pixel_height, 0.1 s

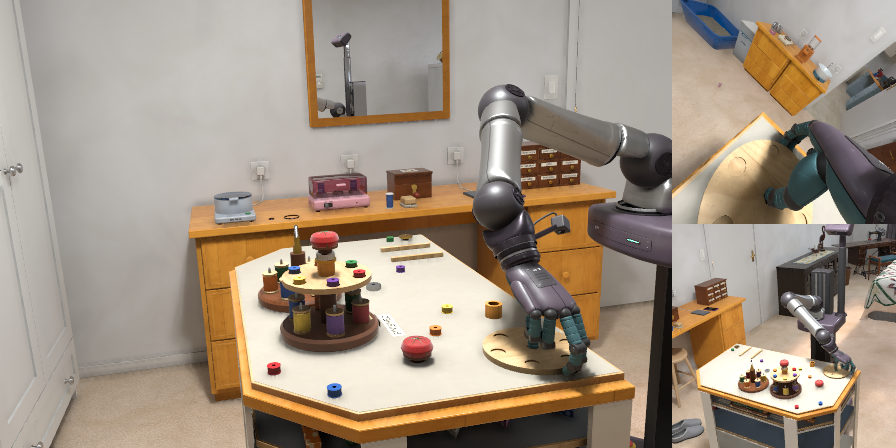R 300 406 827, 0 100 0, 37 0 -93, 66, tips 15 6 124, 24 86 125, 6 88 125, -10 40 66, -21 39 59. Base. Camera 432, -1 23 97, 100 5 0

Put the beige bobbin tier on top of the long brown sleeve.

R551354025500500500484t500507500i500497500m500498500r500500497l500500498 B500500500
